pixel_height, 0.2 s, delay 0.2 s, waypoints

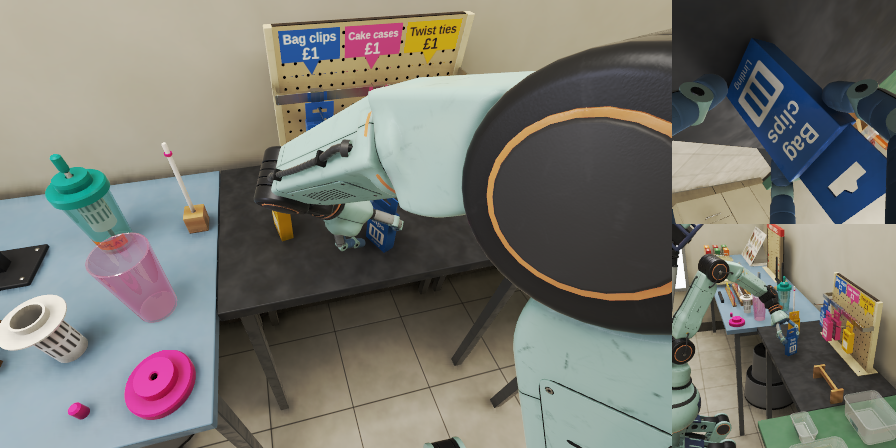R 76 448 436, 56 72 41, 58 -69 42, 69, tips 0 -49 147, 33 18 147, -36 19 148. Base. Camera 517, 0 72 69, 100 0 0

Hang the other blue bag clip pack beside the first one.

R374208102500482500485t500500500i489498498m508498499 B500500500
